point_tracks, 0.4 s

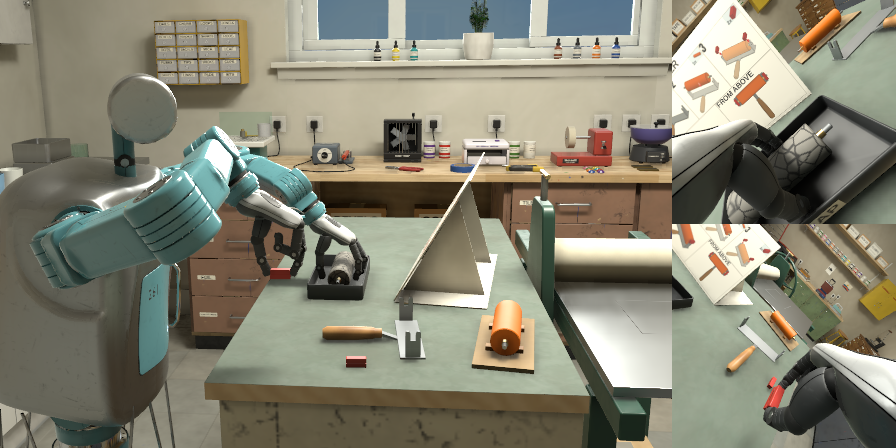R -91 74 1222, 1 97 23, 100 -1 -3, 18, tips 16 23 124, 15 66 126, 7 45 62. L 8 113 1660, 2 97 23, -99 -1 11, 61, tips 15 -8 124, 21 -85 125, 4 -84 126. Base. Camera 511, -1 -97 -23
0: (278.5, 196.6, 1.195)
1: (269.3, 267.2, 1.223)
2: (292.1, 267.1, 1.222)
3: (0.016, 0.023, 0.124)
4: (0.015, 0.066, 0.126)
5: (0.007, 0.045, 0.062)
10: (337.8, 221.2, 1.633)
11: (320.8, 272.5, 1.664)
12: (356.5, 273.0, 1.655)
13: (0.015, -0.008, 0.124)
14: (0.021, -0.085, 0.125)
15: (0.004, -0.084, 0.126)
base: (0.000, 0.000, 0.000)

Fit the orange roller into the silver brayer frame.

0: (278.3, 196.7, 1.195)
1: (273.6, 267.3, 1.223)
2: (287.4, 267.2, 1.222)
3: (0.016, 0.035, 0.122)
4: (0.017, 0.052, 0.122)
10: (337.7, 207.5, 1.625)
11: (319.6, 259.2, 1.657)
12: (357.4, 259.7, 1.648)
13: (0.015, -0.006, 0.124)
14: (0.021, -0.088, 0.125)
15: (0.004, -0.087, 0.126)
